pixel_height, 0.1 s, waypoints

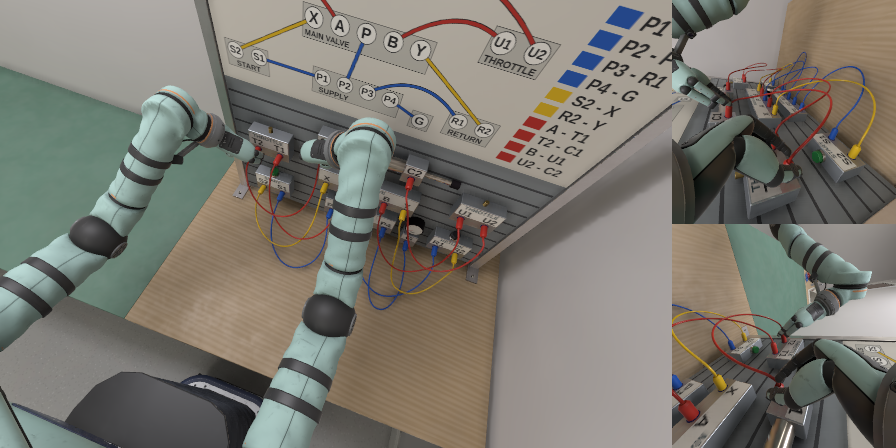R 24 500 435, 20 83 52, -95 5 30, 5, tips 13 25 105, 14 47 104, 5 38 60. L -133 571 492, 13 84 52, -95 -5 32, 8, tips 13 -24 105, 13 -54 106, 5 -36 62. Base. Camera 809, 9 86 50, 99 -11 0

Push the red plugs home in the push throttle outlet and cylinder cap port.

R319160319500502500513t499496499i498517501m500499503 L248156249500500500506t500504500i499496499m500500500 B499500500
